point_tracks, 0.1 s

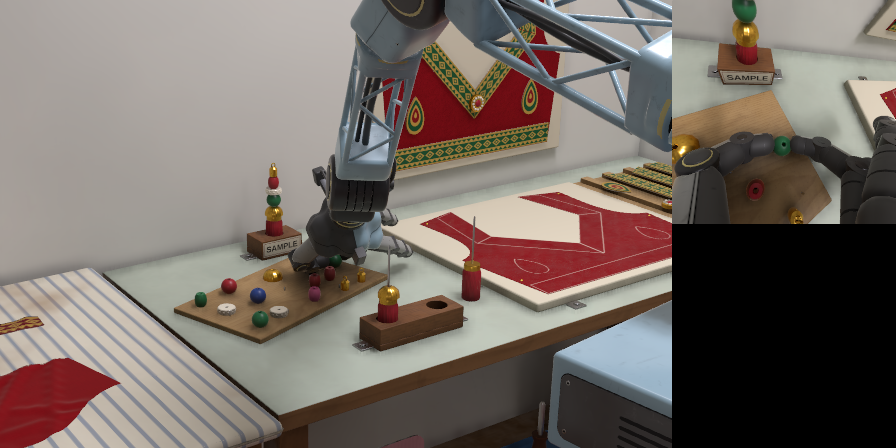R -2 57 1843, -12 42 90, 91 -31 26, 17, tips 0 -24 157, 30 116 164, 0 17 160, -30 116 164. Camera 696, 0 -94 -34
0: (342.6, 227.6, 1.734)
1: (323.1, 261.3, 1.838)
2: (343.8, 254.2, 1.848)
3: (0.000, -0.024, 0.157)
4: (0.030, 0.116, 0.164)
5: (0.000, 0.017, 0.160)
6: (-0.030, 0.116, 0.164)

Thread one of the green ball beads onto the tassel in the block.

0: (342.5, 222.8, 1.732)
1: (327.6, 255.2, 1.837)
2: (339.3, 251.2, 1.843)
3: (0.000, -0.020, 0.157)
4: (0.030, 0.108, 0.169)
5: (0.000, 0.012, 0.158)
6: (-0.030, 0.108, 0.169)
